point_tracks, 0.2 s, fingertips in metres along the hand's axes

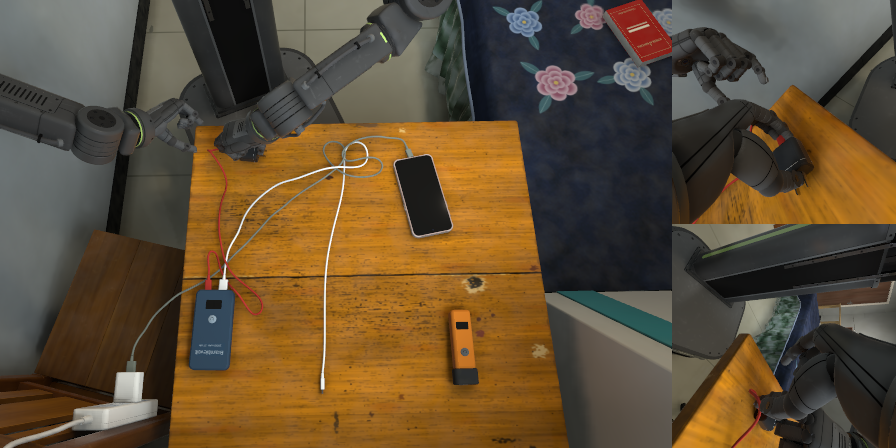R -267 -170 948, 59 32 74, 10 -94 33, 29, tips 13 10 105, 13 68 105, 5 37 62, -8 34 55, -18 33 50. L -174 -147 982, 2 34 94, 99 10 -5, 41, tips 10 -14 104, 21 -61 105, 5 -76 105, -9 -36 47, -18 -35 43. Base. Camera 1551, 0 -34 -94
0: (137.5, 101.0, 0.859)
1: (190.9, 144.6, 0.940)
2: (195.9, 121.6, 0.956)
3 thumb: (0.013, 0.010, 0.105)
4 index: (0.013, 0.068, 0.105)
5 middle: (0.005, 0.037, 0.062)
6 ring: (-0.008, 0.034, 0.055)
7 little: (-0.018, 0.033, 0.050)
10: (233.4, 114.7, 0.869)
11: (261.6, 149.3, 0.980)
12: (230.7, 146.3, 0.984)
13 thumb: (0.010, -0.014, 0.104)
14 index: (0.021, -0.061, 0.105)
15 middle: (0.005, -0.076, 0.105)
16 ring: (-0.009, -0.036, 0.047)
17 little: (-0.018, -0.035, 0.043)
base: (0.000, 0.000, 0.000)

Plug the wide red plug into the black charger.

0: (137.4, 101.1, 0.859)
1: (190.8, 144.6, 0.940)
2: (195.9, 121.6, 0.956)
7 little: (-0.018, 0.033, 0.049)
10: (233.5, 115.1, 0.871)
11: (262.0, 149.7, 0.982)
12: (230.5, 146.7, 0.985)
15 middle: (0.005, -0.077, 0.105)
